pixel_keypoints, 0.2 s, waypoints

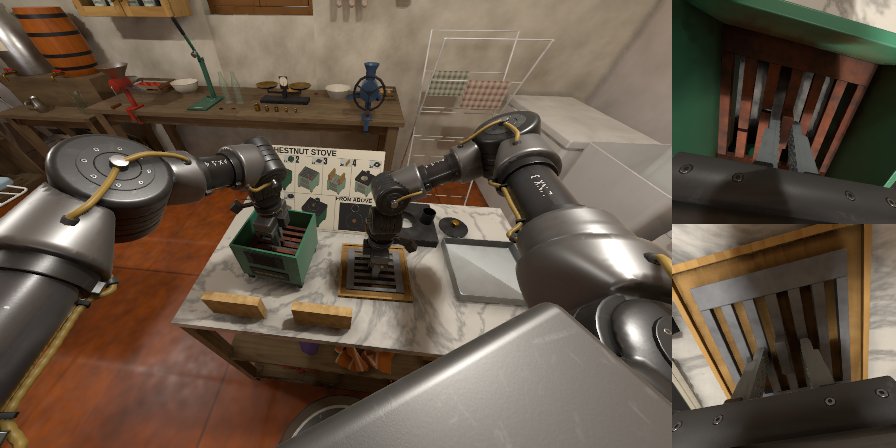R 123 135 714, 0 70 72, -8 72 -69, 40. L -174 48 675, 0 70 72, 22 -70 68, 12. Base. Head -23 46. Camera 637, 0 -70 -72

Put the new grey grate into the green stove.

R543526501537558482538566520 L433478500443519494441526506 B500500500 E501500
